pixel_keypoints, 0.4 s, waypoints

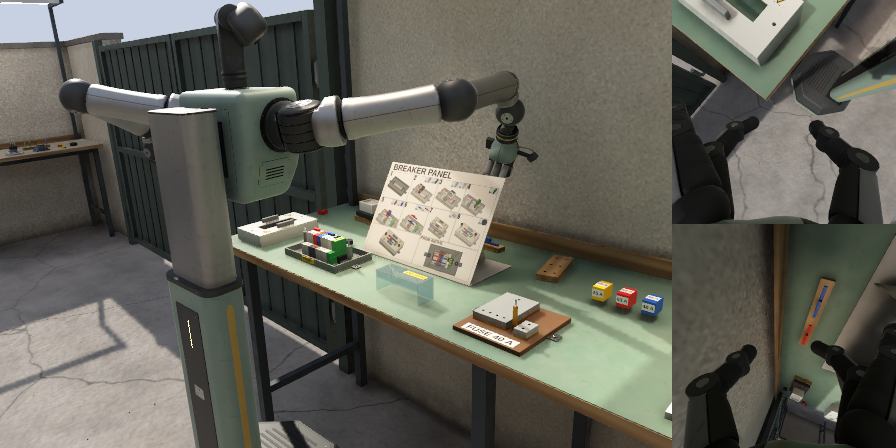R 495 -132 1630, 10 74 67, -61 58 -55, 63, tips 0 -42 144, 23 103 129, 0 39 146, -23 102 129. L -495 -58 1889, 52 84 15, -26 32 -91, 58, tips 0 39 145, 23 -103 129, 0 -37 147, -23 -103 129. Base. Camera 603, -6 -95 -29

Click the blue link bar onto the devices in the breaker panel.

R664395515658437515659460498t500500500i500500500m500500500r500500500 L338430500351479497364468502t500500500i500501500m500500500r500500501 B500500500
